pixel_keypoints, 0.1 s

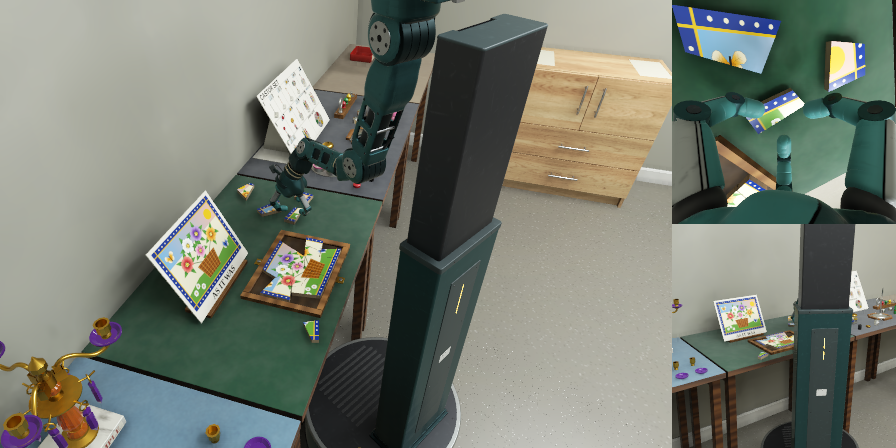R -134 -52 1551, 5 65 76, 97 -20 11, 48, tips 0 -33 136, 28 16 137, -28 16 137. Base. Camera 952, 2 -79 -62

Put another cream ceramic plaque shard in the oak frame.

R453435504450476505467472503t500500501i500500500m500500500 B500500500
